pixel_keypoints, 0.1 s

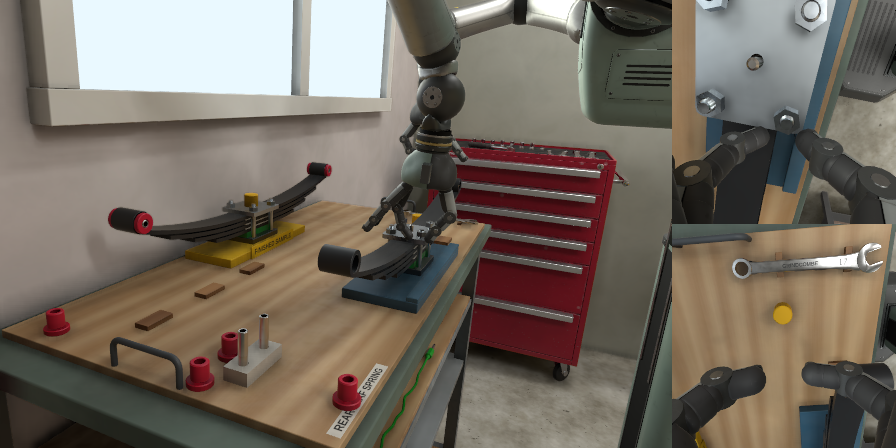R 230 -172 1275, -4 96 27, 91 14 -38, 23, tips 0 -21 128, 23 98 133, 0 20 131, -23 102 129. L 148 15 864, -9 94 32, 95 18 -27, 19, tips 0 18 145, 23 -87 141, 0 -19 147, -23 -90 139. Base. Camera 343, 5 -96 -26

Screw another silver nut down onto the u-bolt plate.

R591330502579399501595401501t500499500i500504496m500500500r500500500 L592410510594512510570503515t500503500i500499499m500498500r500500500 B500500500
